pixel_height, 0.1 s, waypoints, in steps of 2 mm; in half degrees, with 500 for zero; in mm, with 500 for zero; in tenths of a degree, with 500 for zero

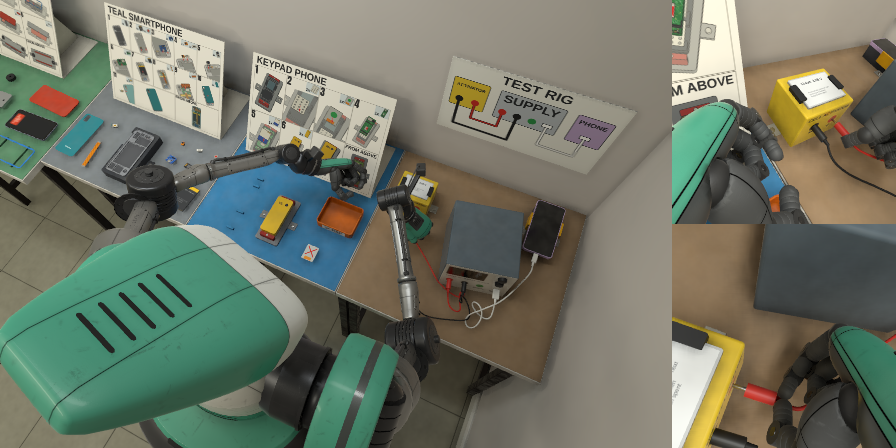R 162 1151 574, -15 90 41, 80 35 -49, 0, tips 17 36 107, 19 51 108, 6 45 63, -10 42 56, -22 42 51. L 17 1079 628, 50 65 -57, -67 -13 -73, 13, tips 17 -27 107, 17 -67 108, 6 -43 73, -10 -40 66, -22 -39 59. Base. Camera 1988, -3 89 45, 100 4 0

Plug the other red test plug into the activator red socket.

R410220419500500500501t501506497i502494496m500499501r501499500l501499501 L357192454500500500501t500500500i500500499m500500499r500500499l501500499 B500500500
